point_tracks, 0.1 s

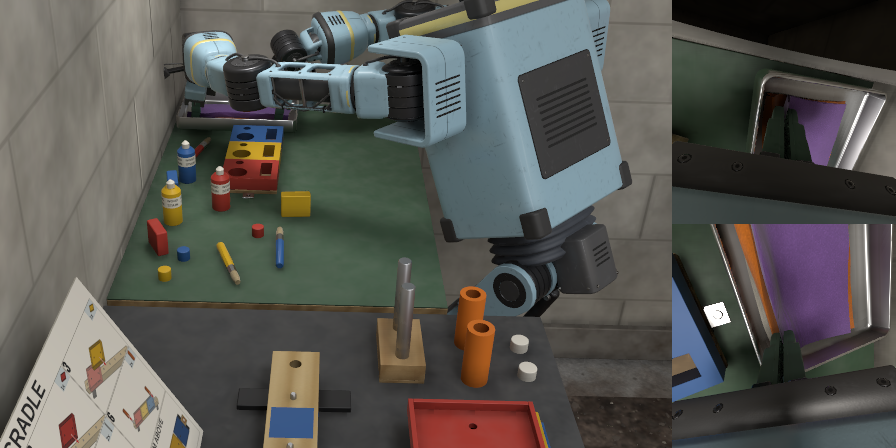R -141 -269 2160, -16 62 77, 3 -78 63, 2. L -345 -274 2157, -16 63 76, 3 -77 64, 3. Base. Camera 898, 3 -86 -50
0: (283.4, 77.8, 2.068)
1: (277.6, 117.3, 2.153)
2: (278.2, 110.9, 2.167)
10: (197.1, 75.0, 2.065)
11: (195.8, 108.6, 2.164)
12: (194.6, 115.0, 2.150)
base: (0.000, 0.000, 0.000)

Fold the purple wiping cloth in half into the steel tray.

0: (283.4, 77.8, 2.068)
1: (277.3, 119.4, 2.149)
2: (278.4, 108.8, 2.172)
10: (197.1, 75.0, 2.065)
11: (196.2, 106.7, 2.168)
12: (194.2, 116.8, 2.145)
